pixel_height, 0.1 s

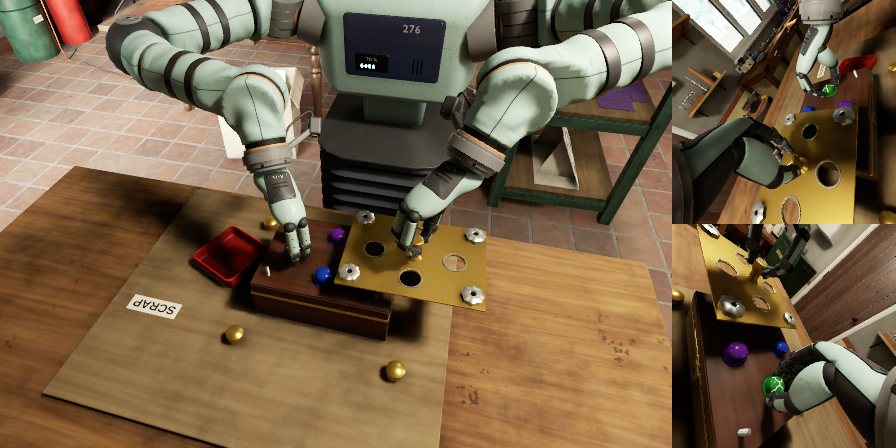R -66 458 421, 0 100 0, 31 0 -95, 19, tips 13 23 105, 21 54 106, 5 54 105. L 96 406 380, -1 100 1, 80 0 60, 12, tips 13 -28 104, 19 -54 105, 3 -51 103. Base. Camera 558, -1 70 71, 100 2 0

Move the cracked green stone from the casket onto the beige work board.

R294244100500500500486t501506498i499497499m500498499 L417238154500500500488t501484494i499509497m501506497 B500500500
